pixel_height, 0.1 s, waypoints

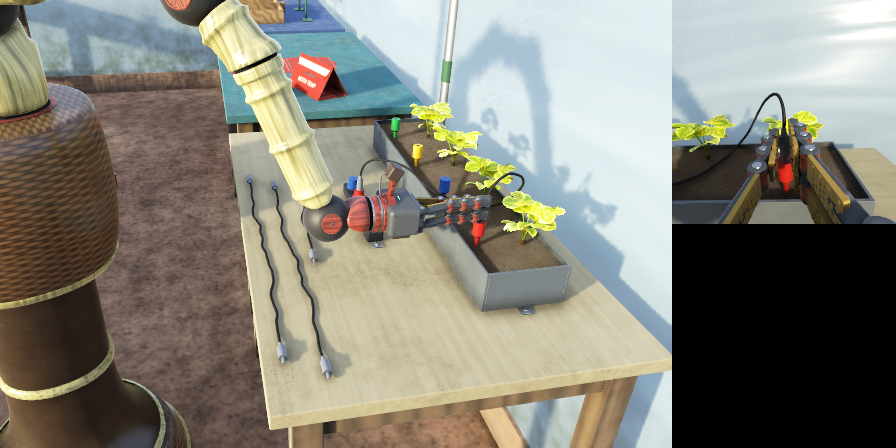R 262 514 966, 97 2 23, 23 0 -97, 12. Base. Camera 670, 1 50 87, 100 -2 0

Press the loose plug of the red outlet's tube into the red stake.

R472213136500500506488 B500500500
